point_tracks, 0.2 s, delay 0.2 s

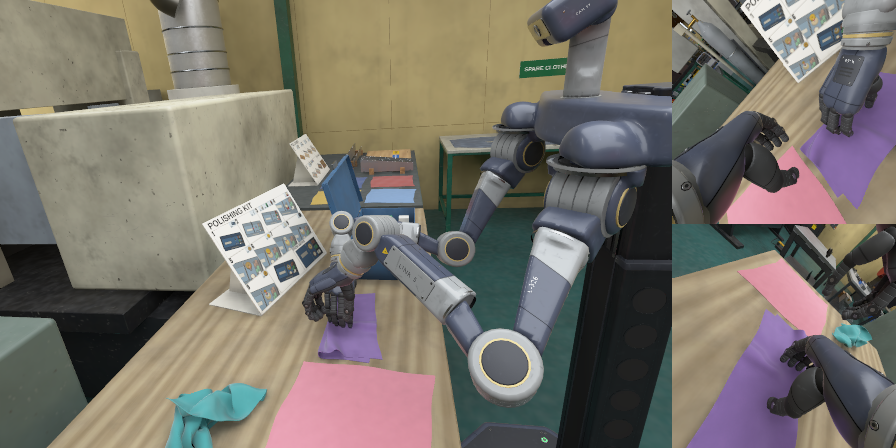R 34 237 1006, 8 94 34, -12 35 -93, 59, tips 15 10 125, 21 84 126, 4 84 125, -13 84 121, -28 86 109. L -5 195 841, 8 93 35, 90 8 -43, 43, tips 15 -18 124, 21 -76 125, 4 -76 125, -12 -76 121, -28 -77 109. Base. Camera 603, -8 -93 -35
0: (344.8, 272.6, 0.965)
1: (349.2, 305.2, 1.043)
2: (346.4, 322.3, 0.970)
3: (0.015, 0.010, 0.125)
4: (0.021, 0.084, 0.126)
5: (0.004, 0.084, 0.125)
6: (-0.013, 0.084, 0.121)
7: (-0.028, 0.086, 0.109)
10: (328.0, 262.8, 0.800)
11: (345.8, 314.6, 0.828)
12: (320.1, 309.4, 0.855)
13: (0.015, -0.018, 0.124)
14: (0.021, -0.076, 0.125)
15: (0.004, -0.076, 0.125)
16: (-0.012, -0.076, 0.121)
17: (-0.028, -0.077, 0.109)
base: (0.000, 0.000, 0.000)

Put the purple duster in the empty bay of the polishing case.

0: (345.3, 276.8, 0.970)
1: (349.7, 308.8, 1.048)
2: (346.9, 326.1, 0.975)
4: (0.021, 0.083, 0.126)
7: (-0.028, 0.086, 0.110)
10: (328.0, 262.7, 0.800)
11: (345.8, 314.5, 0.828)
12: (320.1, 309.4, 0.855)
13: (0.015, -0.017, 0.124)
15: (0.005, -0.076, 0.125)
17: (-0.028, -0.078, 0.109)
